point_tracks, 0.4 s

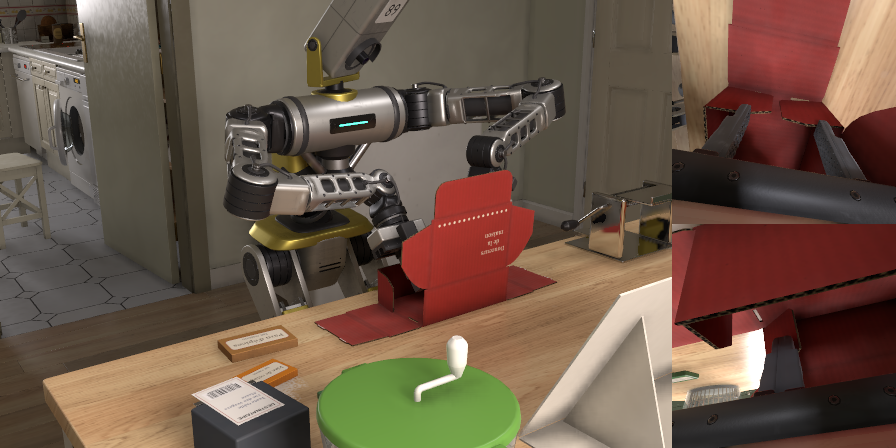R 158 114 1554, 37 89 -28, 83 -19 52, 0. L 298 61 1647, 4 96 26, 51 21 -83, 70. Base. Camera 1397, -3 -96 -29
0: (393.4, 227.1, 1.587)
1: (414.1, 284.4, 1.549)
2: (422.3, 282.0, 1.560)
10: (483.9, 195.1, 1.616)
11: (498.5, 258.7, 1.609)
12: (468.7, 247.9, 1.685)
base: (0.000, 0.000, 0.000)

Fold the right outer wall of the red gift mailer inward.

0: (372.5, 206.2, 1.540)
1: (385.9, 268.9, 1.529)
2: (394.6, 266.3, 1.540)
10: (484.9, 203.4, 1.620)
11: (498.6, 267.0, 1.617)
12: (468.7, 254.5, 1.693)
